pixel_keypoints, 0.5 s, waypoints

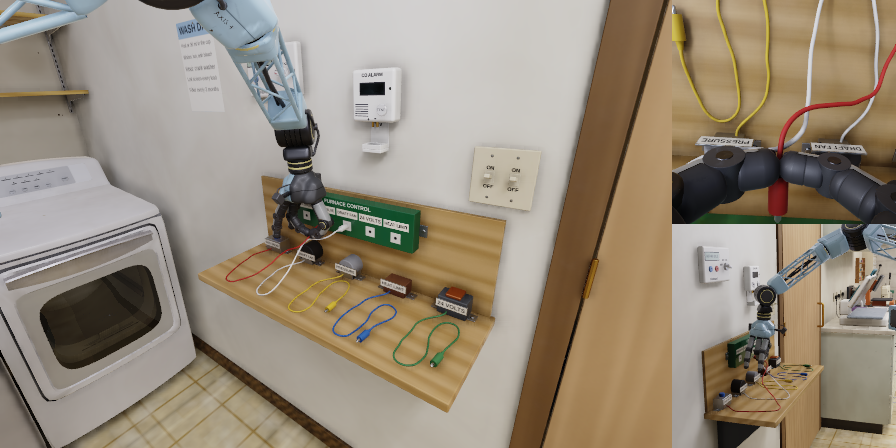R -70 29 906, 9 90 43, -80 -20 57, 0, tips 0 -15 158, 30 95 176, 0 7 161, -30 95 176. Camera 504, -4 -92 -38

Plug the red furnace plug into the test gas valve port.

R471446512t500504498i500500500m500493496r500500500
